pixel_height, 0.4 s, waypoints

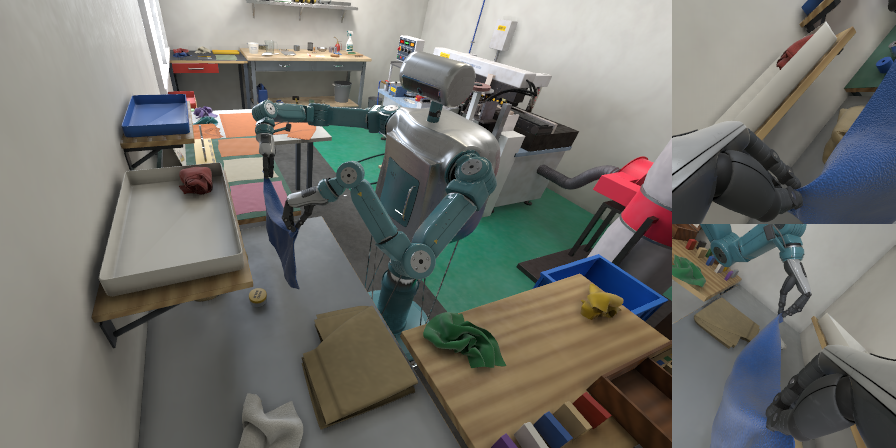R -195 548 1013, 2 98 -17, 12 -17 -98, 0, tips 14 41 125, 21 46 124, 5 53 127. L -77 548 724, -20 98 -2, 97 21 12, 0, tips 15 -39 125, 21 -52 126, 2 -49 125. Base. Camera 860, 4 59 80, 100 -7 0

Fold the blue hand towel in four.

R261179291500500500501t505534483i498481490m500487493 L284236282500501500500t504467484i498524488m503510494 B500500500
